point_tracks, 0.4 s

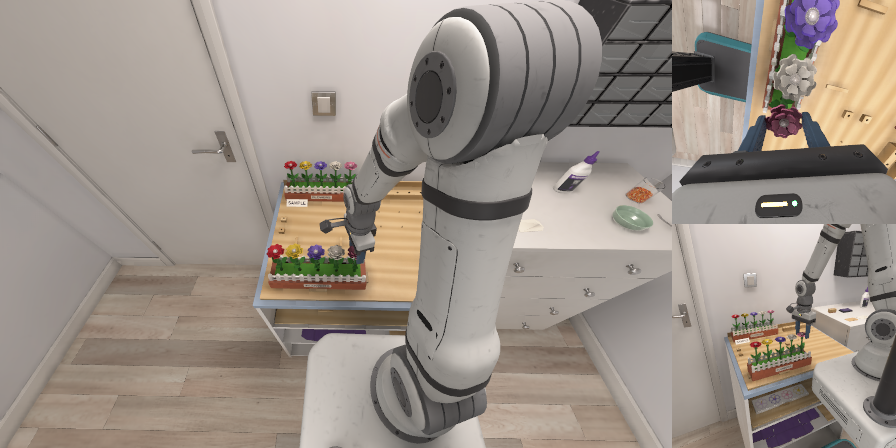R 60 81 728, 1 62 78, -30 -74 60, 50. Base. Head 2 51. Camera 793, 0 -63 -78
0: (358.1, 225.5, 0.634)
1: (359.6, 260.5, 0.707)
2: (351.3, 241.2, 0.749)
base: (0.000, 0.000, 0.000)
head: (0.031, 0.890)

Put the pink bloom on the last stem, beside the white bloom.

0: (357.7, 225.7, 0.635)
1: (360.1, 261.9, 0.705)
2: (350.8, 240.4, 0.752)
head: (0.029, 0.888)
